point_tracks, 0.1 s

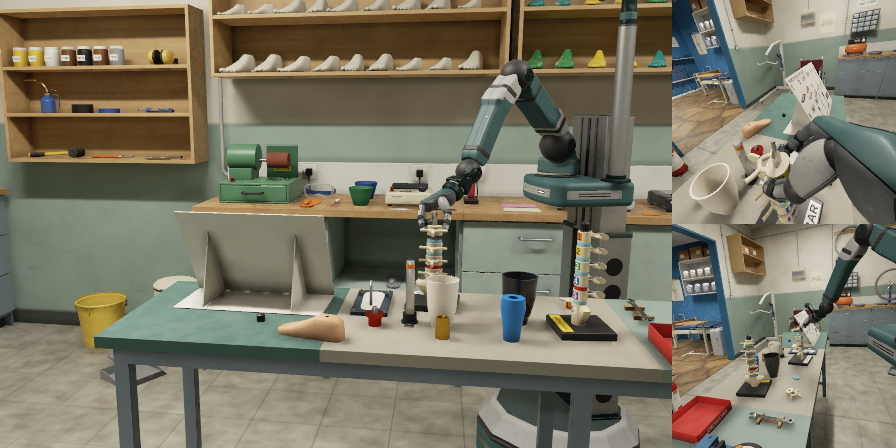R 272 12 1745, -2 81 -58, -99 4 10, 22, tips 16 21 125, 16 72 126, 6 44 66. Base. Camera 546, 0 -98 -18
0: (430.8, 193.0, 1.815)
1: (441.5, 226.9, 1.743)
2: (426.0, 227.5, 1.747)
3: (0.016, 0.021, 0.125)
4: (0.016, 0.072, 0.126)
5: (0.006, 0.044, 0.066)
base: (0.000, 0.000, 0.000)

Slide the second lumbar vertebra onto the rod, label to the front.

0: (430.8, 196.3, 1.817)
1: (438.8, 230.4, 1.746)
2: (428.7, 230.8, 1.748)
3: (0.016, 0.025, 0.124)
4: (0.017, 0.067, 0.124)
